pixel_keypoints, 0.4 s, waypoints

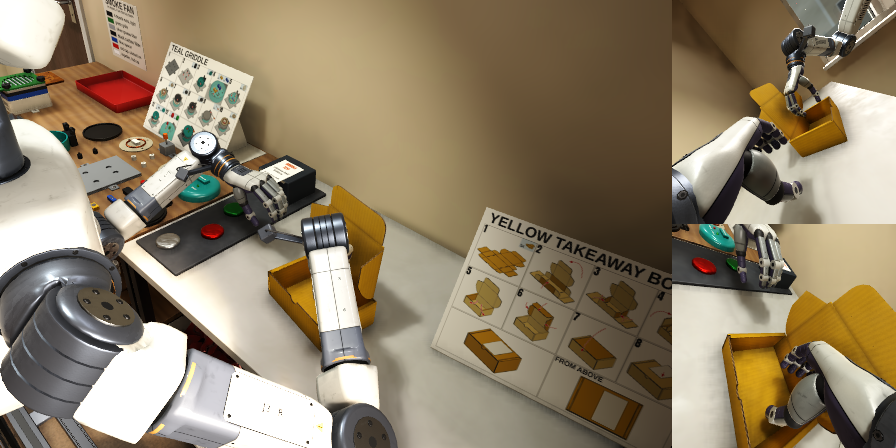R -31 116 997, -7 81 58, 14 -57 81, 60, tips 15 9 124, 21 85 125, 4 84 125, -13 85 122, -28 87 109. L -165 -13 1147, 41 88 24, -71 14 69, 60, tips 15 -10 124, 21 -85 125, 4 -84 125, -13 -85 122, -27 -87 109. Base. Camera 1575, 6 -81 -59

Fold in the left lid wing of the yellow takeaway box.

R485562549478648545486605547t500500500i500499500m500500500r500500500l500500500 L405421499417495501440486497t500500500i500500500m500500500r500500500l500500500 B500500500
